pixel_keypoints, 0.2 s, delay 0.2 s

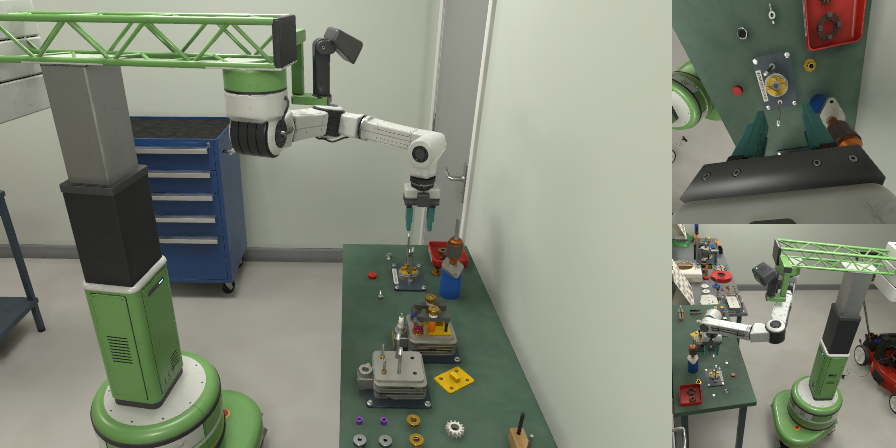R 238 4 1419, 0 90 44, 100 1 -2, 48. Base. Camera 807, 0 -90 -44

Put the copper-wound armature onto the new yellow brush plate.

R607414449594476451611476451 B500500500
